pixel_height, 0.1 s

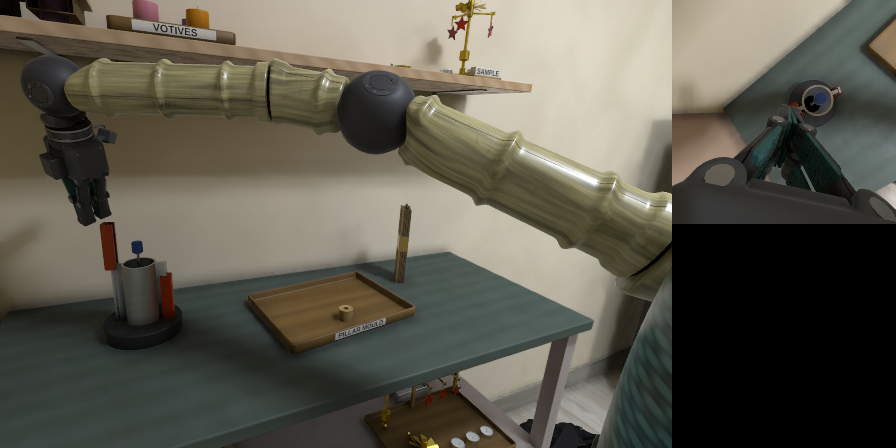R -442 191 681, -9 94 34, 86 24 -44, 0. Base. Camera 453, 1 27 96, 100 -5 0

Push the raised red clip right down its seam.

R090210263496545517500 B500500500
